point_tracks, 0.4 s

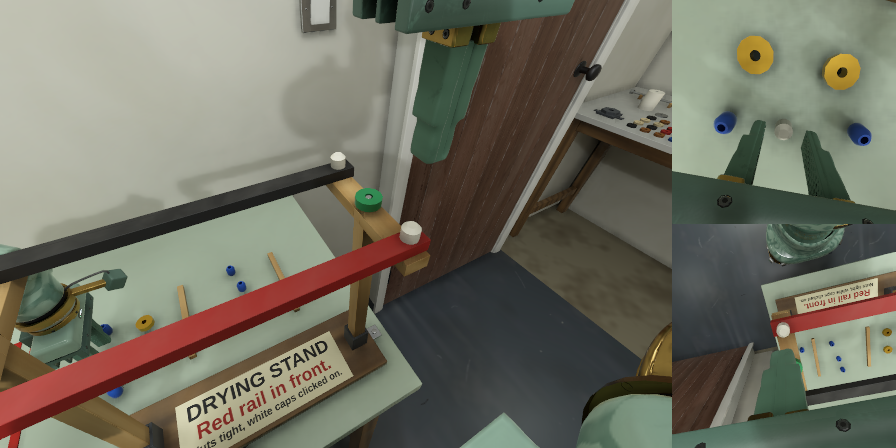R 67 -58 209, -1 72 69, -88 32 -34, 0. L -404 219 510, 0 72 69, 47 61 -64, 36. Base. Head -29 43. Camera 1339, 0 -73 -68
0: (496.0, -119.1, 0.126)
1: (441.3, 136.8, 0.212)
2: (419.3, 143.1, 0.206)
10: (53.9, 314.5, 0.428)
11: (99.1, 365.1, 0.492)
12: (100.4, 336.3, 0.528)
base: (0.000, 0.000, 0.000)
head: (-0.498, 0.749)

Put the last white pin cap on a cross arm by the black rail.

0: (496.9, -119.9, 0.126)
1: (441.7, 136.7, 0.212)
2: (419.7, 143.1, 0.205)
10: (59.7, 319.3, 0.437)
11: (103.5, 368.2, 0.502)
12: (104.4, 339.6, 0.538)
head: (-0.495, 0.750)
